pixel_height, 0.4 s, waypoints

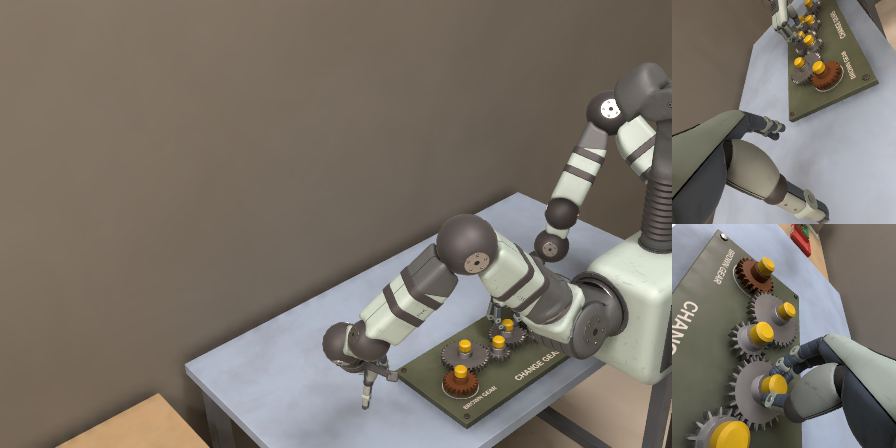R 298 1148 1437, 3 100 2, -99 4 -16, 15, tips 12 23 104, 19 50 105, 4 52 104, -9 37 47. L 4 1070 1176, 1 100 0, -36 1 -93, 81, tips 12 10 103, 20 -89 104, 5 -89 105, -8 -34 55. Base. Camera 1209, -3 52 85, 100 6 0

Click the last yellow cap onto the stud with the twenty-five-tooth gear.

R507322063500500499486t504533486i498487495m500484493r500499500 L374385140500501501500t500500500i500501501m500500500r500500500 B501500500
